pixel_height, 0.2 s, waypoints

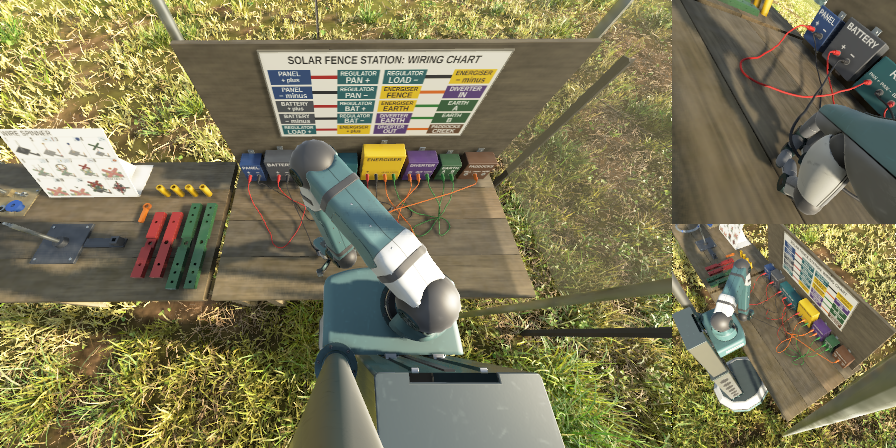R -67 896 297, -13 99 -7, -50 0 86, 0, tips 11 44 103, 20 45 106, 6 45 63. Base. Head 0 64. Camera 896, 0 90 44, 100 0 0

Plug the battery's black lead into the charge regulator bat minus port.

R319253000500500500500t507504499i501497497m500500500 B500500500
